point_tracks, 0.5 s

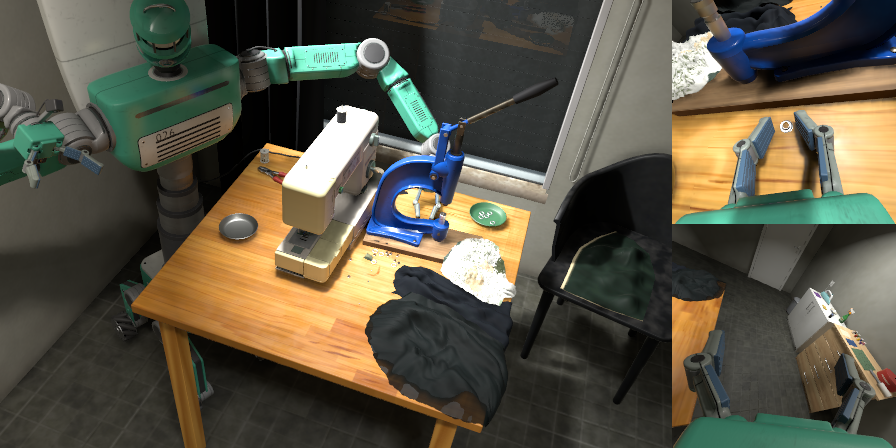R -509 -89 1215, 68 69 -26, -55 25 -80, 116. L 266 -26 1894, -18 96 -23, -98 -16 11, 28. Base. Camera 1232, 5 -75 -66
0: (34.8, 135.6, 1.246)
1: (99.6, 170.2, 1.269)
2: (36.7, 183.5, 1.161)
10: (429.9, 176.5, 1.922)
11: (416.0, 212.9, 1.896)
12: (431.9, 215.4, 1.891)
base: (0.000, 0.000, 0.000)

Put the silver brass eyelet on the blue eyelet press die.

0: (34.8, 135.4, 1.246)
1: (99.6, 170.2, 1.269)
2: (36.8, 183.4, 1.161)
10: (429.1, 177.9, 1.918)
11: (415.3, 214.4, 1.892)
12: (431.3, 217.0, 1.887)
